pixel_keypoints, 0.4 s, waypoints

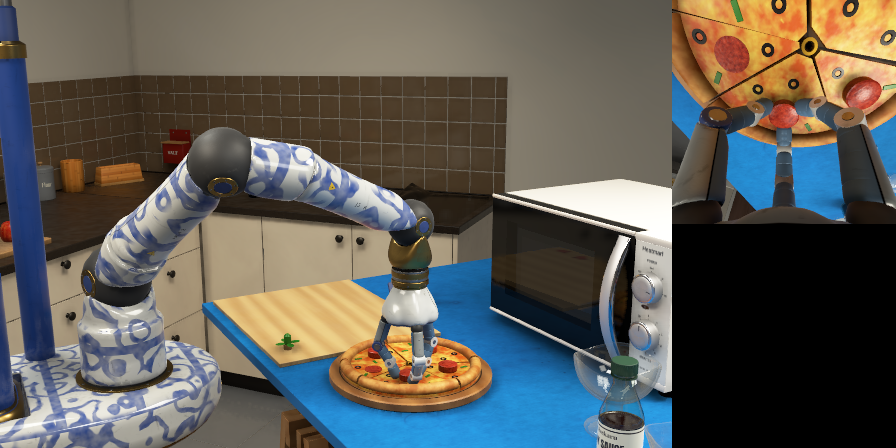R 120 243 1342, 1 97 22, 95 6 -30, 26, tips 0 -22 147, 18 11 146, -17 10 146. Base. Camera 579, -2 -97 -22

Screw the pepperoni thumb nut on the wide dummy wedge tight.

R571613501567711506575722495t500512495i489493495m514492493 B500500500
